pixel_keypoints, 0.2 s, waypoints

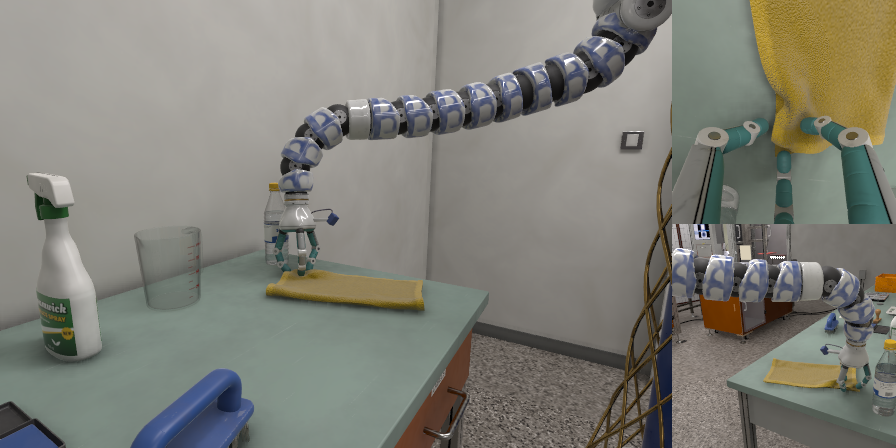R -89 106 929, 4 100 2, -72 4 -69, 43, tips 0 -29 147, 26 15 147, -26 15 147. Camera 1156, 0 -98 -19

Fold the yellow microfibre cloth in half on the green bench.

R461491496471563493454568500t500506500i495497500m505497500
